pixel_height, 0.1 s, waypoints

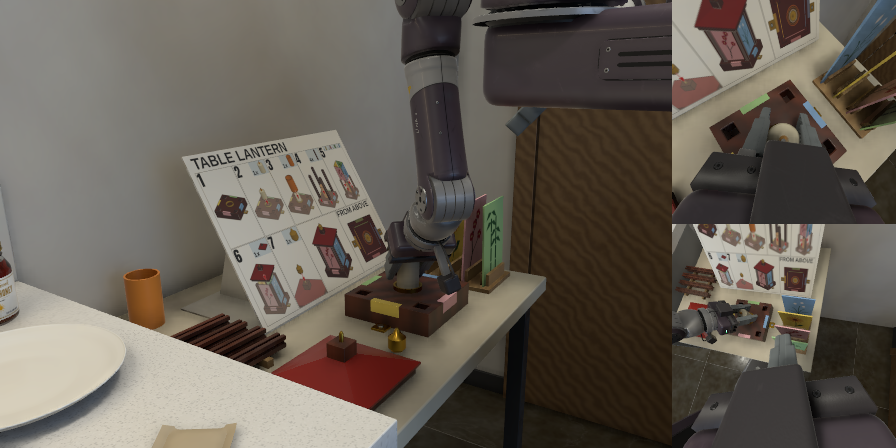R 304 99 975, -65 74 17, 26 1 97, 0. L 104 321 894, -16 69 70, 98 3 19, 39. Base. Camera 387, -1 26 97, 100 3 0

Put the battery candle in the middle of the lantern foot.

R515125287500500500501 L403269062499499499487 B501501500
